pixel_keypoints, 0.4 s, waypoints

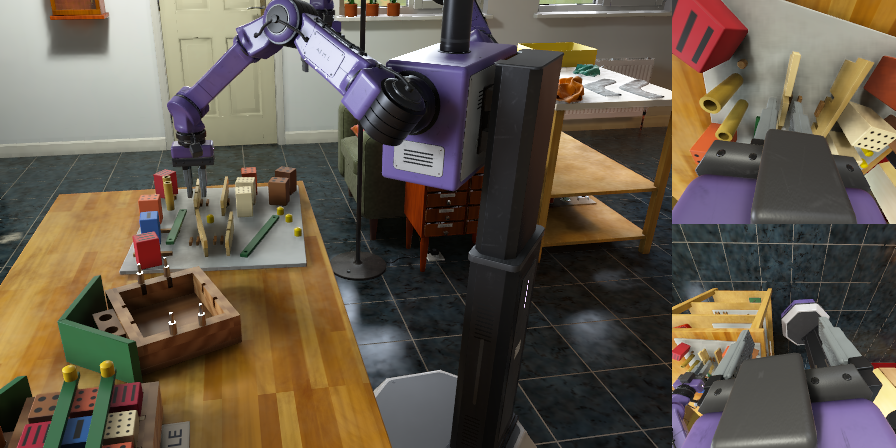R -37 -451 1724, 0 91 42, 93 -15 32, 94. L -340 -80 1476, 0 91 42, 99 -6 13, 22. Base. Camera 596, 0 -91 -42

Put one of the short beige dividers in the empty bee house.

R486198500 L356382501367451500355452502 B500500500
